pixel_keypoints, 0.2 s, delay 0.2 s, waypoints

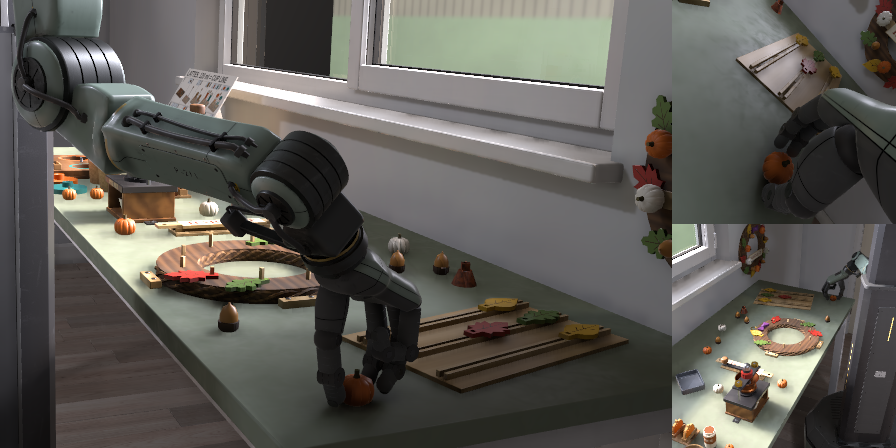R 23 168 962, -5 98 20, 67 -12 74, 47, tips 20 23 148, 31 89 150, 8 89 150, -13 49 80. Base. Camera 380, 5 -98 -20

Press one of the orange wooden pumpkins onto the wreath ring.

R528570500503742503537722496t500505500i499497500m500495500r500499499 B501500500
